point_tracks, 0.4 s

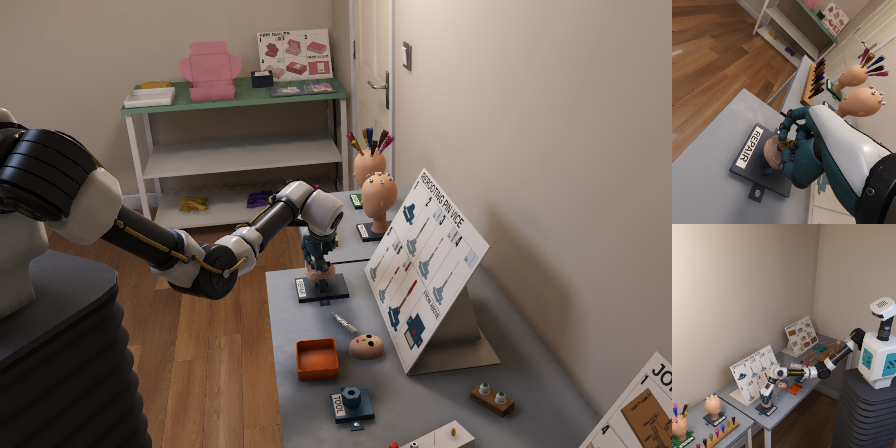R -50 101 1468, 3 88 47, -15 -46 88, 0, tips 11 36 106, 25 57 109, 7 44 70, -10 41 62, -22 41 56. Base. Camera 778, -4 -90 -42
0: (311.4, 220.9, 1.412)
1: (314.3, 267.8, 1.459)
2: (313.3, 263.5, 1.477)
3: (0.011, 0.036, 0.106)
4: (0.025, 0.057, 0.109)
5: (0.007, 0.044, 0.070)
6: (-0.010, 0.041, 0.062)
7: (-0.022, 0.041, 0.056)
base: (0.000, 0.000, 0.000)

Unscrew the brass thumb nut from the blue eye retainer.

0: (311.5, 221.1, 1.412)
1: (314.5, 268.2, 1.459)
2: (313.4, 263.6, 1.478)
3: (0.006, 0.034, 0.107)
4: (0.029, 0.058, 0.109)
